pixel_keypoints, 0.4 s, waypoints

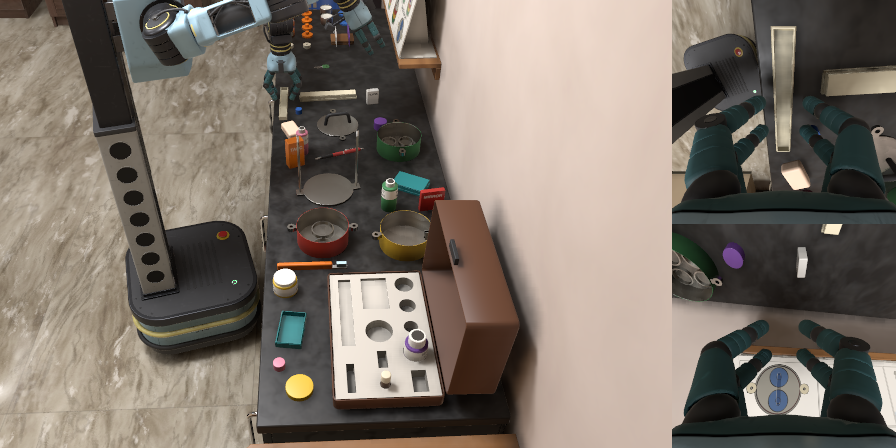R 105 -502 1735, 49 58 65, -18 -66 73, 30, tips 19 -23 131, 19 23 131, -19 22 131, -19 -22 131. L -158 -394 1866, 0 74 67, 100 -2 3, 37, tips 18 27 131, 19 -26 131, -19 -26 131, -19 27 131. Base. Camera 1013, 0 -74 -68

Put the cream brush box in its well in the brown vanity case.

R516179500t500499500i500500500m500500500r500500500 L445252503458307503436307503t500500500i500499500m500499500r500501500 B500500500
